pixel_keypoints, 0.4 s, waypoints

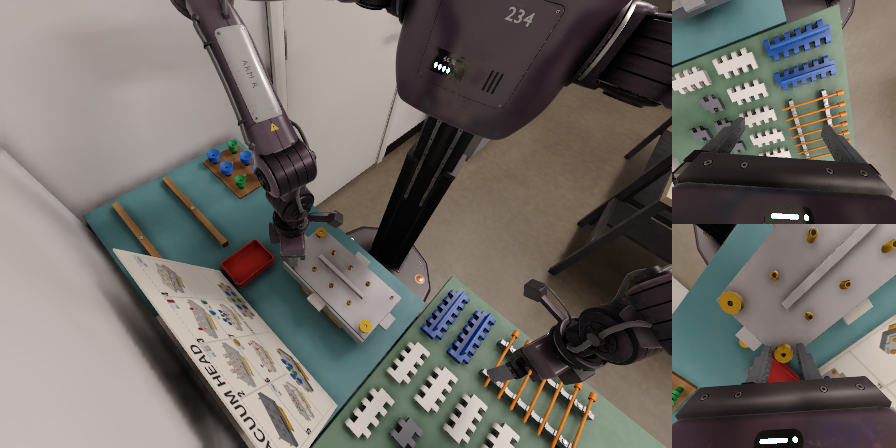R -100 69 705, -9 55 83, 13 83 -54, 35. L 331 245 547, -10 55 83, 92 -28 29, 110. Base. Camera 740, 9 -55 -83

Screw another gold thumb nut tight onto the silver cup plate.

R455499500456531493457553507 L731680500708681500655725500
